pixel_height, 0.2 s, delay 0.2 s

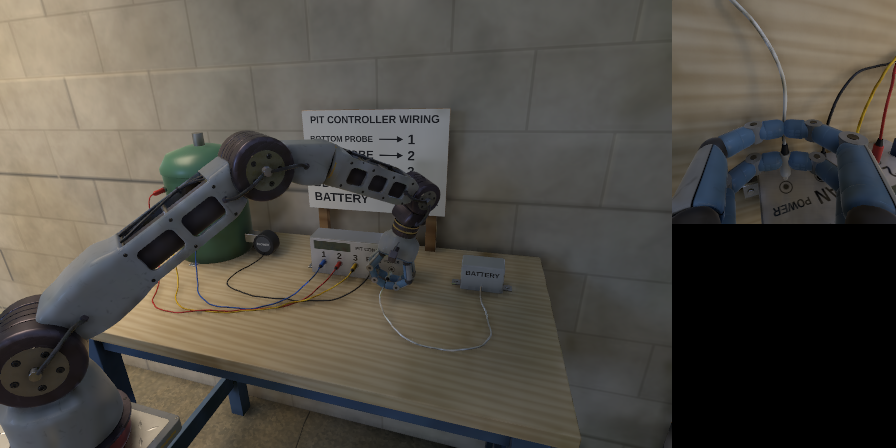R 95 525 876, -27 96 9, -91 -29 31, 0, tips 19 -6 131, 18 6 131, -18 11 129, -18 -10 129. Base. Camera 556, -2 38 93, 100 6 0

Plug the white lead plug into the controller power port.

R386281030499500500500t500516487i500475480m500478485r500523484 B500500500
